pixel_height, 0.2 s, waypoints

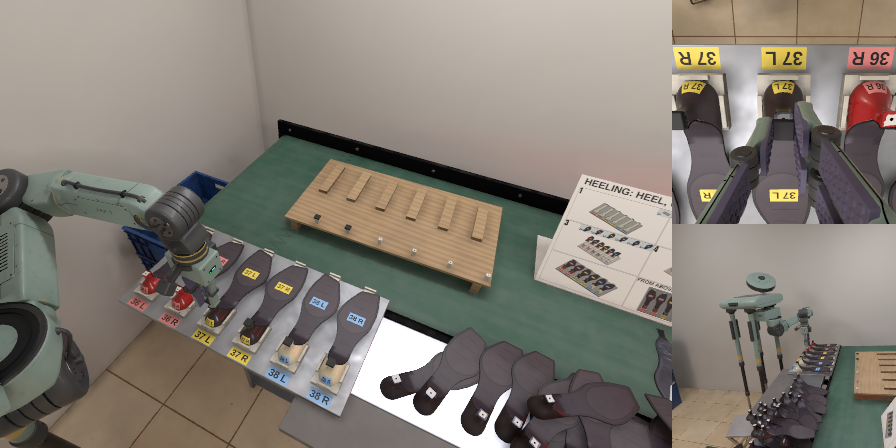R -250 651 427, 0 100 1, -90 0 43, 16. Base. Camera 783, 2 70 71, 100 -3 0

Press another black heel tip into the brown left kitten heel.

R208298125500500500492 B500500500
